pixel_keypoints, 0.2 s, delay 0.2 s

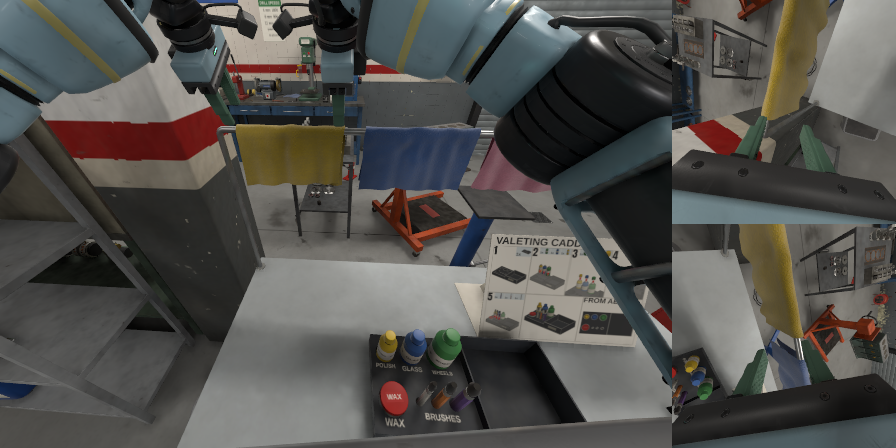R 6 -229 448, 3 38 92, 3 -92 38, 48. L -214 -234 454, 1 38 92, -3 92 -38, 47. Base. Camera 1455, 0 -79 -62

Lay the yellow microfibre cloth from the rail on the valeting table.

R498241580500351564501316560 L369242588397350569403316565 B500500500
